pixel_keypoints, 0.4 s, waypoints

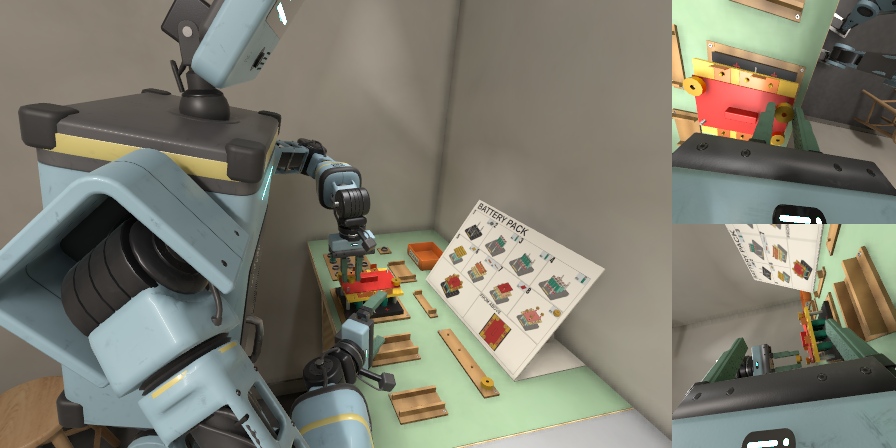R 95 208 783, 54 -33 77, 1 92 39, 110. L 40 140 950, 0 92 40, -97 9 -21, 25. Base. Camera 633, 0 -92 -40

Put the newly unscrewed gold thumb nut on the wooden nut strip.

R514690500 L555535429545598442559600424 B500500500
